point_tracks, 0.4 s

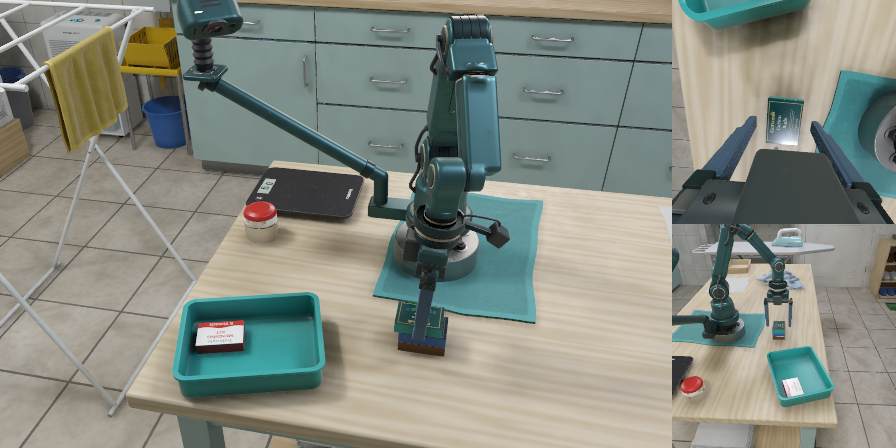R 128 130 961, -6 82 56, 21 -54 81, 80. Camera 700, -1 -83 -55
0: (433.5, 245.8, 0.893)
1: (417.9, 333.8, 0.920)
2: (424.9, 289.8, 1.001)

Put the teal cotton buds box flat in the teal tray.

0: (433.3, 250.2, 0.897)
1: (417.8, 337.9, 0.924)
2: (424.7, 293.7, 1.006)
